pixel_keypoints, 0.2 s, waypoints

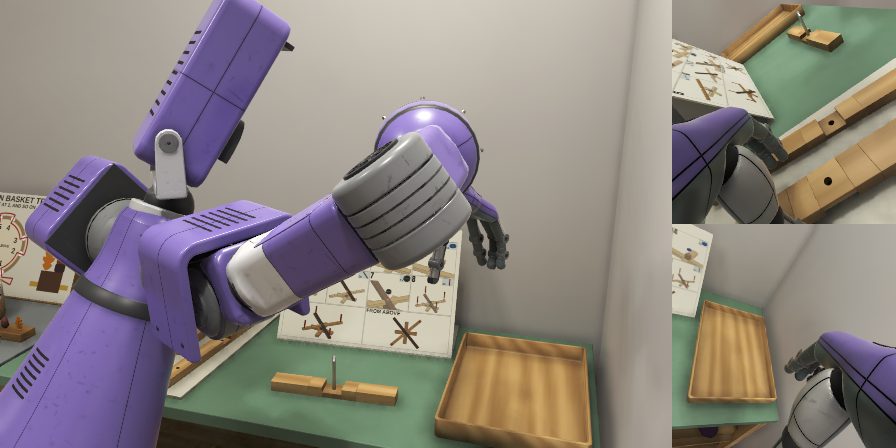R 182 63 985, 0 97 26, 76 -17 63, 96, tips 15 -12 123, 21 106 124, 4 106 125, -13 107 122. L -315 202 1679, 1 97 26, -94 -9 34, 66, tips 15 -6 125, 21 -87 125, 4 -87 125, -12 -88 122. Base. Camera 699, 0 -97 -26

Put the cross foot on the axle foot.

R627443500 L371556501360621501388627502t500497500i500505500m500504500r500504500 B500500500
